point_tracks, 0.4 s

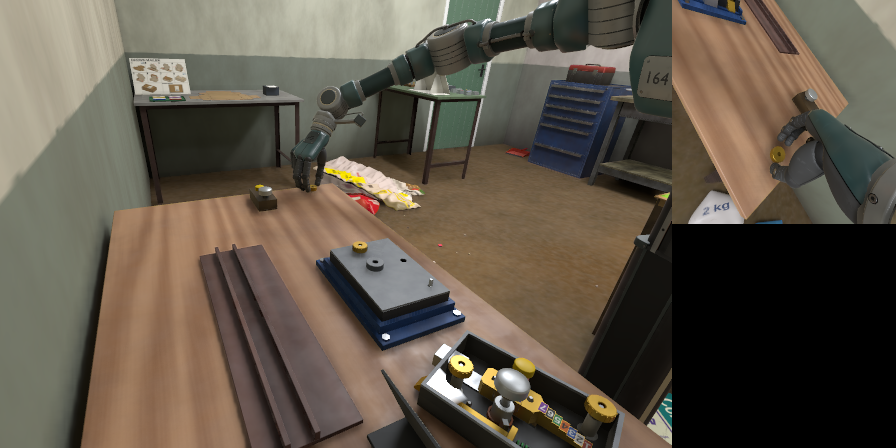R -66 -108 971, -5 89 45, -58 34 -74, 36, tips 15 22 124, 23 72 125, 6 72 125, -10 41 66, -22 39 59. Base. Camera 361, 4 -89 -45
0: (311.3, 138.6, 0.917)
1: (316.9, 180.4, 0.991)
2: (304.0, 185.8, 0.950)
3: (0.015, 0.022, 0.124)
4: (0.023, 0.072, 0.125)
5: (0.006, 0.072, 0.125)
6: (-0.010, 0.041, 0.066)
7: (-0.022, 0.039, 0.059)
base: (0.000, 0.000, 0.000)

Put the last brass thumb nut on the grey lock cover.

0: (311.5, 140.7, 0.920)
1: (317.0, 182.2, 0.994)
2: (304.1, 187.7, 0.953)
3: (0.015, 0.021, 0.124)
7: (-0.021, 0.039, 0.059)
